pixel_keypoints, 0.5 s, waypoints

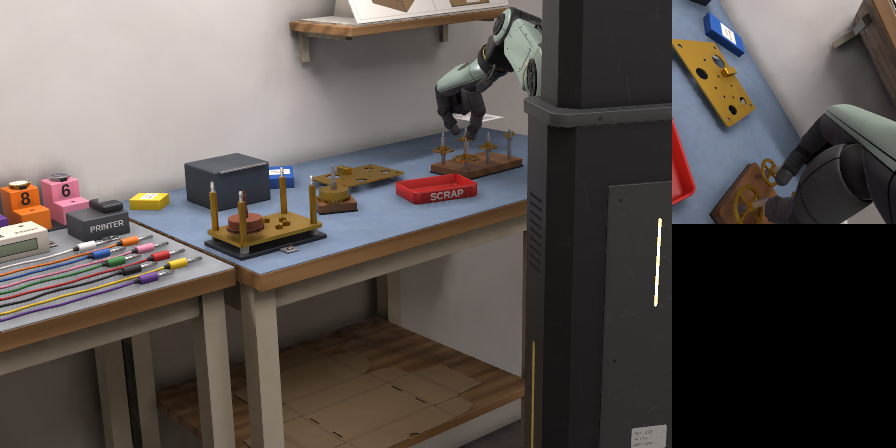R 247 -183 2005, 15 78 61, -76 -30 58, 5, tips 20 39 149, 21 74 150, 8 52 82, -14 51 73. Base. Camera 510, -4 -96 -29

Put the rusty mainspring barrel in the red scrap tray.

R554266428569355430555348432t500499500i500500500m500500507r500497506 B500500500
